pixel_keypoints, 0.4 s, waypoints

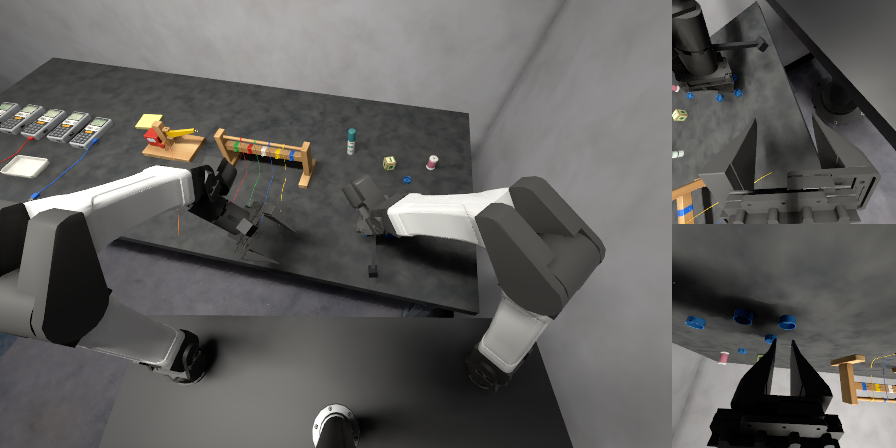R 94 9 751, 7 -14 99, -99 -8 6, 20. L -116 47 594, 65 47 60, -45 87 -21, 75. Camera 691, 0 -52 -85

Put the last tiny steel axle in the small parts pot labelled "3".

R552532394559515409536513411 L400491500
